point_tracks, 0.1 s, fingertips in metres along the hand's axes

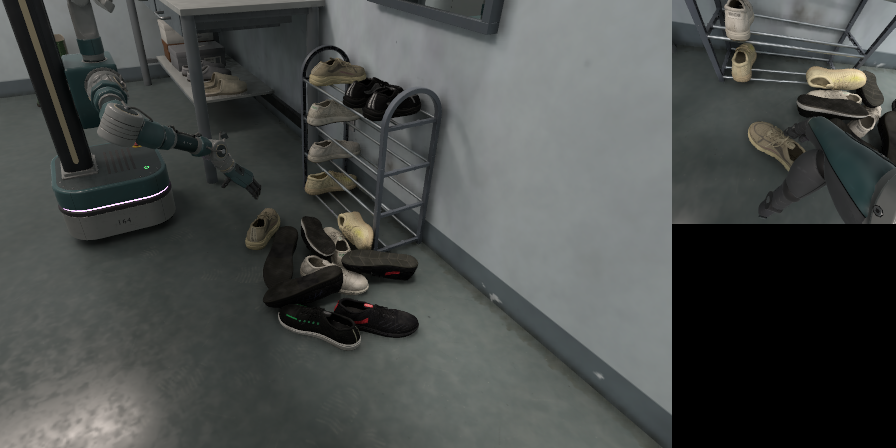R -354 -131 1674, -27 55 79, 96 17 21, 96, tips 15 -14 122, 21 103 125, 4 108 124, -13 109 121, -28 106 100. Base. Camera 1057, 2 -82 -57
0: (242.9, 166.7, 1.579)
1: (223.7, 184.8, 1.662)
2: (255.2, 190.6, 1.686)
3 thumb: (0.015, -0.014, 0.122)
4 index: (0.021, 0.103, 0.125)
5 middle: (0.004, 0.108, 0.124)
6 ring: (-0.013, 0.109, 0.121)
7 little: (-0.028, 0.106, 0.100)
base: (0.000, 0.000, 0.000)

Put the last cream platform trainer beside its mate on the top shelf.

0: (238.0, 177.5, 1.550)
1: (221.9, 190.6, 1.649)
2: (253.7, 195.5, 1.666)
4 index: (0.021, 0.107, 0.123)
6 ring: (-0.013, 0.109, 0.120)
7 little: (-0.028, 0.106, 0.101)
